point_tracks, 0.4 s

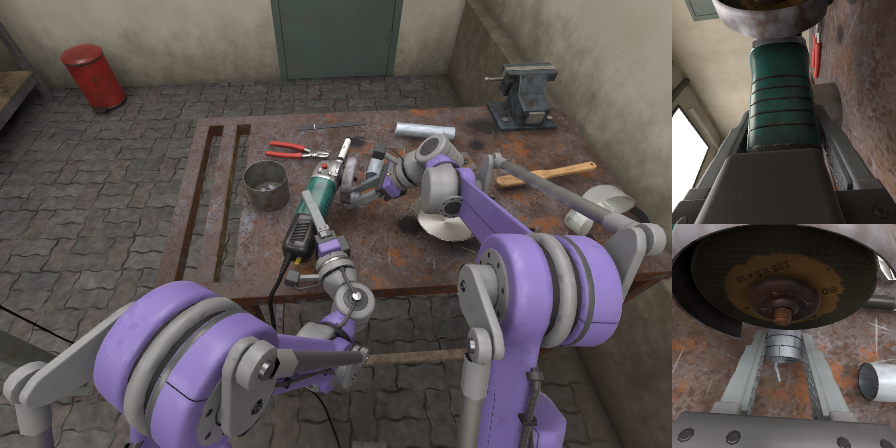R 39 -63 847, -68 27 68, 28 -76 58, 35. L -58 -34 737, -36 -75 55, -2 60 80, 60. Camera 665, 0 -60 -80
0: (390.7, 178.8, 0.765)
1: (348.5, 205.2, 0.831)
2: (354.3, 188.7, 0.863)
10: (327.1, 252.5, 0.671)
11: (308.0, 218.4, 0.769)
12: (306.2, 193.9, 0.705)

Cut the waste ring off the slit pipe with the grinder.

0: (389.9, 180.3, 0.769)
1: (348.9, 205.3, 0.838)
2: (353.7, 191.7, 0.865)
10: (327.5, 255.2, 0.675)
11: (308.2, 219.1, 0.769)
12: (306.7, 198.3, 0.712)
